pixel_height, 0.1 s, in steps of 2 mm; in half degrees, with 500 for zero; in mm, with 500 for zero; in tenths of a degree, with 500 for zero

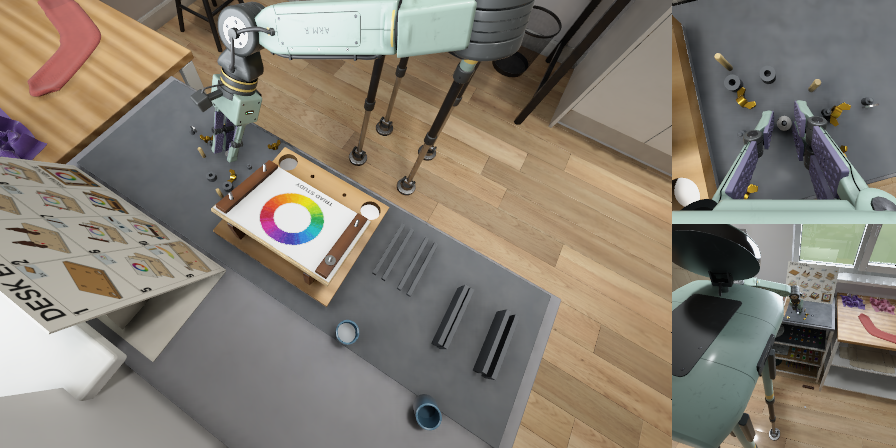R -208 561 401, -33 89 -30, -68 0 74, 24. Base. Camera 1375, 4 92 38, 100 -5 0

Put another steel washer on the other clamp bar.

R227149406510500488501 B500500500
